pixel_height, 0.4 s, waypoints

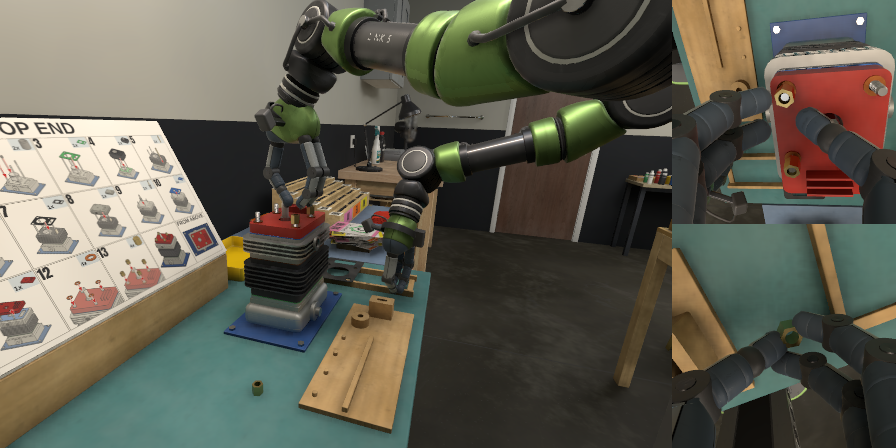R 132 312 653, 2 99 12, 53 -11 84, 0, tips 0 -6 144, 12 14 147, -12 -3 142. L -60 116 554, 7 99 -10, -87 11 47, 15, tips 0 16 145, 12 -16 147, -12 -16 147. Base. Camera 354, 1 27 96, 100 -4 0

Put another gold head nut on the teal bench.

R394285042500500500501t500523487i500469483m500489493 L295200232500500500499t500499500i500500500m500500500 B501500500
